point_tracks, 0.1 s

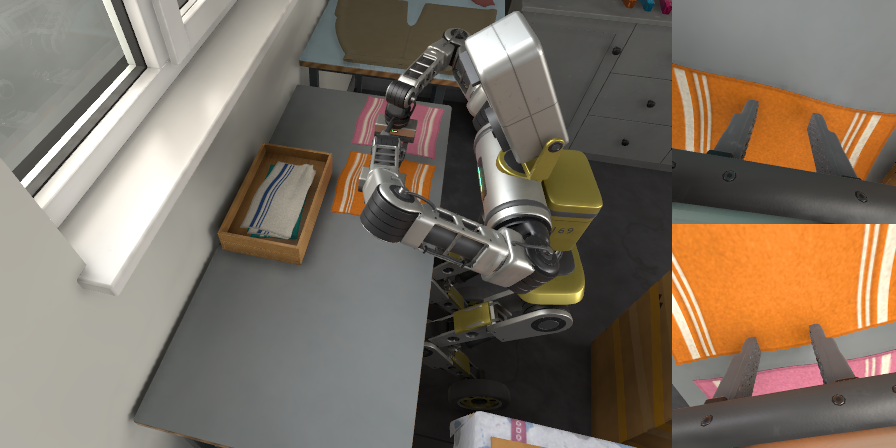R 166 -205 1311, 0 62 79, -97 -19 15, 50. L 114 -43 1182, 0 62 78, -97 -19 15, 50. Base. Camera 931, 0 -62 -78
0: (395.7, 120.8, 1.217)
1: (403.1, 155.4, 1.306)
2: (379.6, 151.4, 1.316)
10: (381.8, 175.0, 1.088)
11: (365.1, 204.5, 1.187)
12: (391.2, 209.3, 1.177)
base: (0.000, 0.000, 0.000)

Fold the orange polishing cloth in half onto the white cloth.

0: (395.2, 124.0, 1.225)
1: (402.5, 158.1, 1.314)
2: (379.2, 154.1, 1.325)
10: (381.5, 178.7, 1.096)
11: (364.9, 207.6, 1.195)
12: (390.8, 212.5, 1.185)
